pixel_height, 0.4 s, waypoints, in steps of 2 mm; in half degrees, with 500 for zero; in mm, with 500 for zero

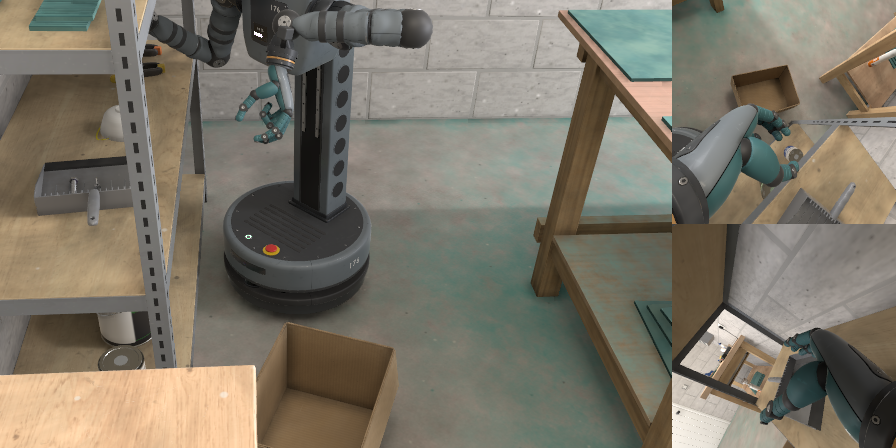R -485 783 1707, 36 0 -93, -93 6 -36, 96, tips 15 -12 123, 21 106 124, 4 106 125, -13 107 122, -28 104 102. L -143 793 1397, -73 55 -41, -68 -64 35, 40, tips 15 -20 124, 24 -75 125, 6 -75 125, -10 -40 65, -21 -39 59. Camera 1601, 2 59 80, 100 -4 0

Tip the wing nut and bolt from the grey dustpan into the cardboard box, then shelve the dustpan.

R114051409500500500500 L252137389544482529506t500504500i500497500m500498500r500500501l500500501
